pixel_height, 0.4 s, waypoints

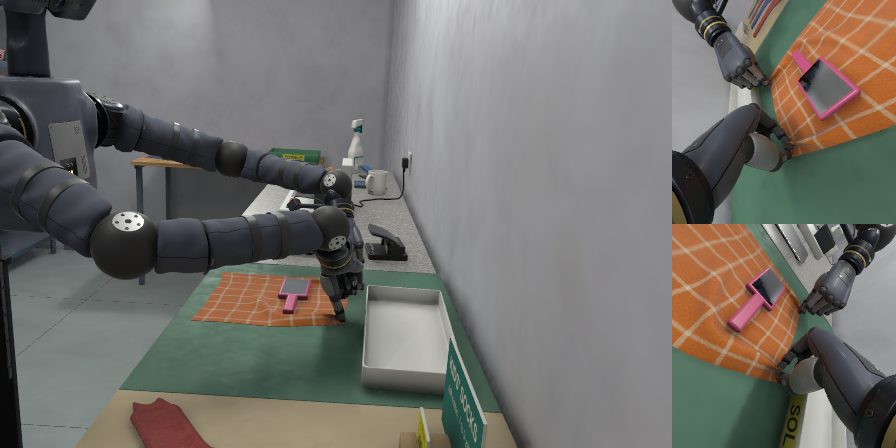R 29 421 1032, 21 98 2, 3 -3 100, 0, tips 13 38 123, 17 52 124, 7 44 65, -10 42 58, -22 41 53. L 38 421 1214, 21 98 -2, 1 2 100, 0, tips 16 -39 122, 17 -54 123, 6 -44 64, -10 -42 57, -22 -42 52. Base. Camera 435, 1 23 97, 100 -5 0

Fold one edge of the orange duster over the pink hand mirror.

R338313012500500501500t503509498i501494498m500501498r500500499l500500499 L342279018500500500500t501493498i501505498m500499499r500500500l500500500 B500500500
